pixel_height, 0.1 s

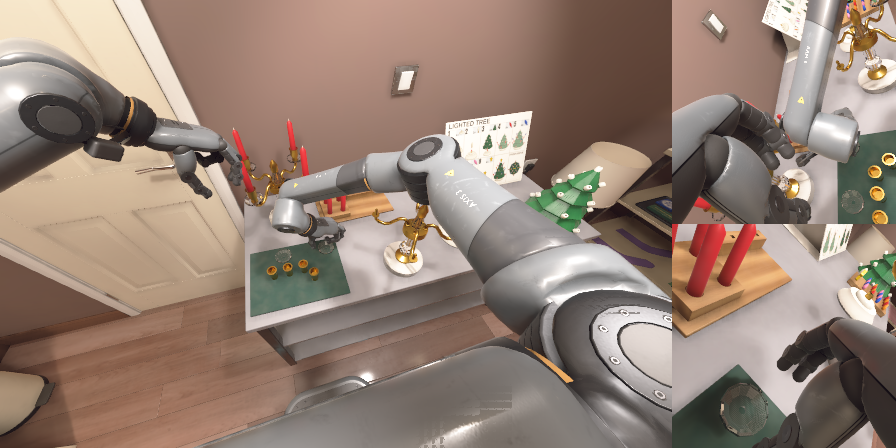R -35 610 440, 1 100 1, 87 -1 49, 71, tips 17 3 124, 28 90 125, 6 90 125, -13 41 66. L -223 281 336, 0 100 2, -71 1 -70, 39, tips 17 -19 124, 26 -75 125, 6 -75 125, -13 -40 67. Base. Head -16 50. Camera 691, 0 77 64, 100 0 0

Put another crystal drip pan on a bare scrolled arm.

R325240073500500500497t500503500i500498500m500498500r500500500 L219183410500500500501t500500500i500500500m500500500r500500500 B500500500 E500500
